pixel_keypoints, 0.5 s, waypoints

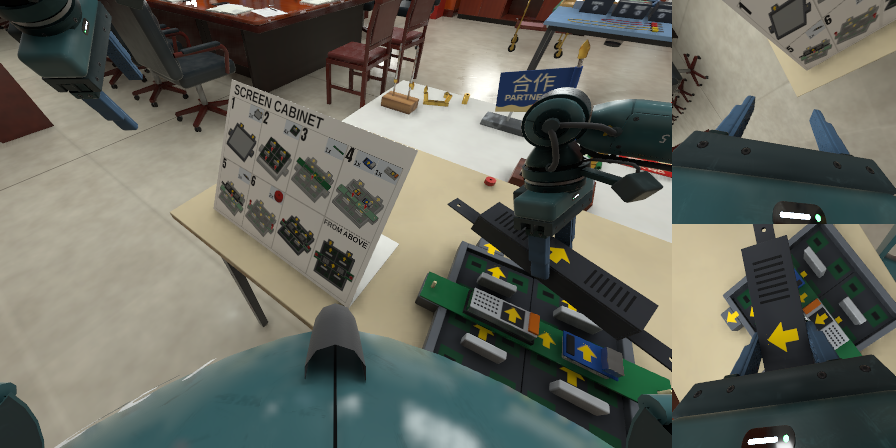R 330 53 403, 29 88 37, -82 43 -38, 58. L -306 -188 389, -8 24 97, 9 97 -23, 77. Base. Head 0 49. Camera 476, 0 -66 -75

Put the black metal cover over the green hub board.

R721538370726601431725661400 L215187500 B500500500
